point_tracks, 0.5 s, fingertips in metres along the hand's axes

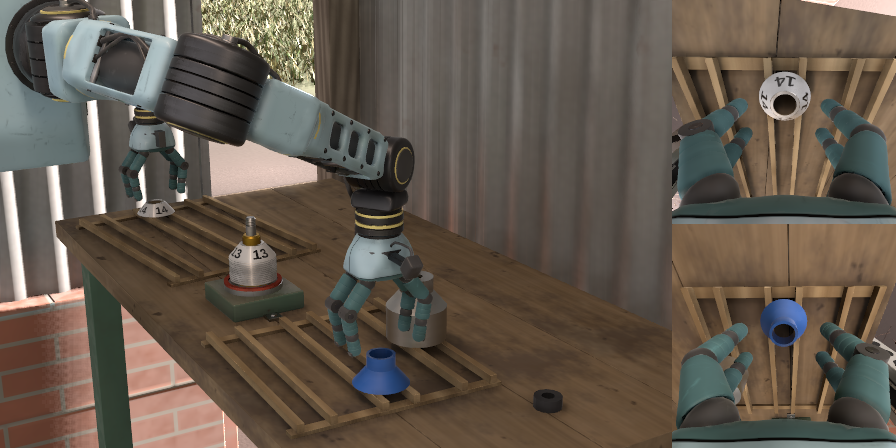R 55 137 1299, 2 96 29, -89 15 -43, 75, tips 19 -46 131, 19 46 131, -19 46 131, -19 -46 131. L -358 -70 2051, 2 96 29, 82 -18 54, 76, tips 19 46 132, 19 -46 131, -19 -45 131, -19 46 132. Base. Camera 599, -2 -96 -29
0: (378.4, 241.5, 1.264)
1: (411.3, 325.1, 1.319)
2: (345.4, 339.6, 1.279)
3 thumb: (0.019, -0.046, 0.131)
4 index: (0.019, 0.046, 0.131)
5 middle: (-0.019, 0.046, 0.131)
6 ring: (-0.019, -0.046, 0.131)
10: (150.0, 128.1, 2.017)
11: (176.4, 183.7, 2.078)
12: (132.2, 191.6, 2.025)
13 thumb: (0.019, 0.046, 0.132)
14 index: (0.019, -0.046, 0.131)
15 middle: (-0.019, -0.045, 0.131)
16 ring: (-0.019, 0.046, 0.132)
base: (0.000, 0.000, 0.000)

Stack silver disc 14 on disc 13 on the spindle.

0: (378.4, 241.7, 1.264)
1: (411.7, 325.2, 1.319)
2: (345.1, 339.8, 1.278)
4 index: (0.019, 0.045, 0.131)
5 middle: (-0.019, 0.045, 0.131)
6 ring: (-0.019, -0.045, 0.131)
10: (149.7, 135.4, 2.025)
11: (176.0, 190.3, 2.087)
12: (131.8, 198.5, 2.035)
15 middle: (-0.019, -0.046, 0.131)
